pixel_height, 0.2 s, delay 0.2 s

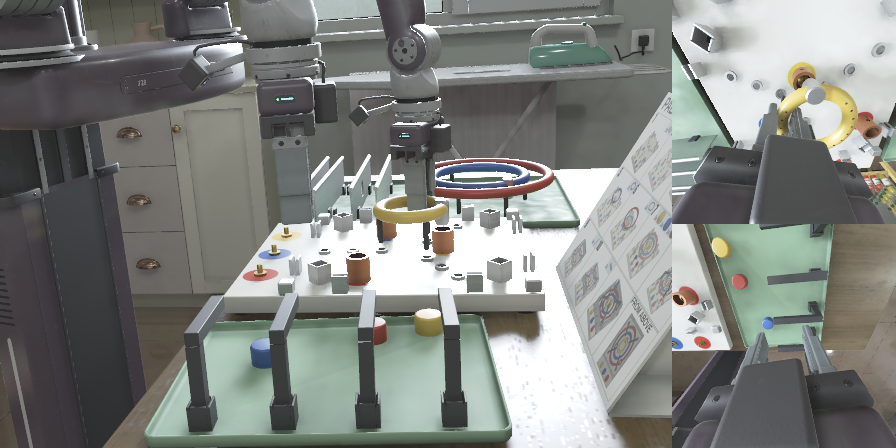R -51 182 708, 1 100 0, 2 0 -100, 50. L 108 287 1074, 1 100 -1, -48 0 -88, 21. Base. Camera 383, -2 28 96, 100 7 0

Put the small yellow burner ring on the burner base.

R296202201500500500500 L421205089501500501479 B500500500
